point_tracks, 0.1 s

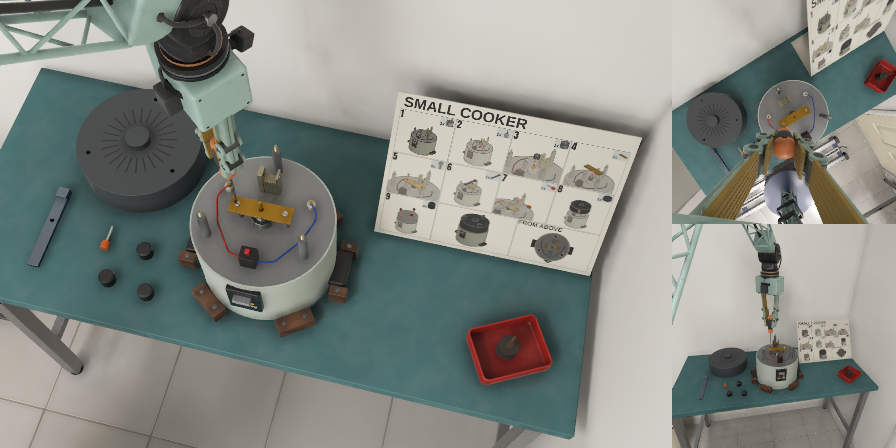R -171 -107 1185, 2 44 90, 60 71 -36, 32. Base. Camera 2141, 0 -44 -90
0: (208.6, 106.6, 1.077)
1: (212.0, 140.5, 1.194)
2: (230.9, 163.9, 1.176)
base: (0.000, 0.000, 0.000)

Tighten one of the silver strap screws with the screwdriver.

0: (209.1, 107.5, 1.076)
1: (216.6, 149.3, 1.187)
2: (227.6, 155.5, 1.182)
